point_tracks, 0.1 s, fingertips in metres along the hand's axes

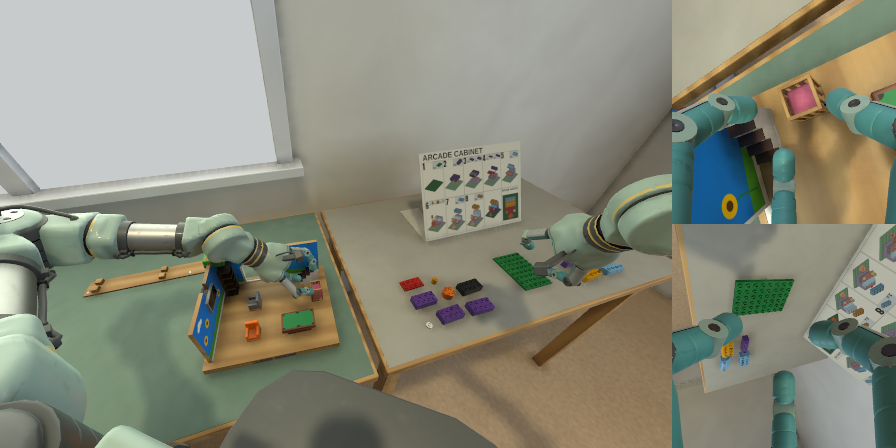R 437 57 504, 22 28 93, -3 -96 29, 49, tips 0 -41 146, 25 15 147, -24 14 147. L -79 136 624, 59 46 66, 28 65 -71, 52, tips 0 42 147, 26 -15 147, -26 -15 146. Base. Camera 590, 0 -78 -63
0: (589.6, 237.3, 0.392)
1: (550.9, 267.3, 0.494)
2: (541.4, 234.2, 0.514)
3 thumb: (0.000, -0.041, 0.146)
4 index: (0.025, 0.015, 0.147)
5 middle: (-0.024, 0.014, 0.147)
10: (268.1, 259.1, 0.545)
11: (307.1, 287.8, 0.599)
12: (301.7, 265.4, 0.650)
13 thumb: (0.000, 0.042, 0.147)
14 index: (0.026, -0.015, 0.147)
15 middle: (-0.026, -0.015, 0.146)
base: (0.000, 0.000, 0.000)

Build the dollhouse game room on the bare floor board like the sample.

0: (589.8, 237.3, 0.392)
1: (551.0, 267.3, 0.494)
2: (541.5, 234.3, 0.514)
4 index: (0.024, 0.014, 0.147)
5 middle: (-0.025, 0.014, 0.146)
10: (242.9, 244.2, 0.495)
11: (287.9, 277.1, 0.549)
12: (283.7, 253.5, 0.600)
13 thumb: (0.000, 0.041, 0.147)
